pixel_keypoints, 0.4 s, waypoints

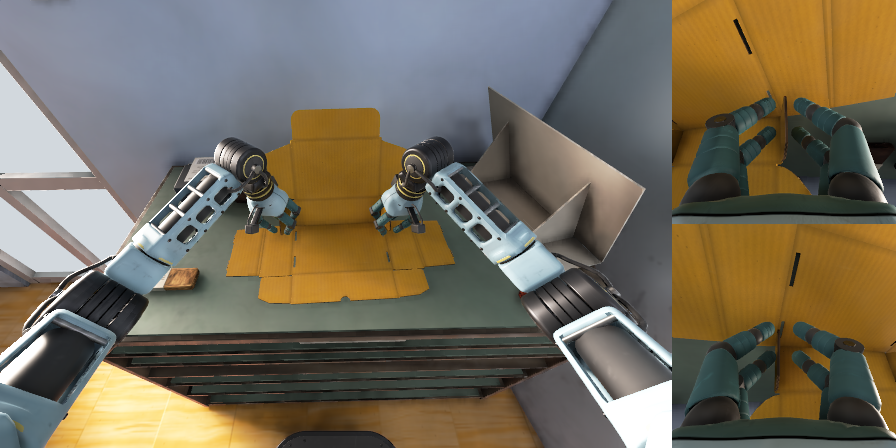R 129 -1 664, -15 51 85, -96 13 -24, 18, tips 19 -17 131, 19 17 131, -19 17 131, -19 -17 131. L -132 -2 664, 16 50 85, -96 -11 25, 18, tips 19 18 131, 19 -17 131, -19 -17 131, -19 17 131. Base. Head 0 48. Camera 1363, 0 -67 -74

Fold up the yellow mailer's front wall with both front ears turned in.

R579439435566485448549490441t500496500i500504500m500504500r500496500 L418439435431486447448489443t500503500i500496500m500496500r500504500 B500499500
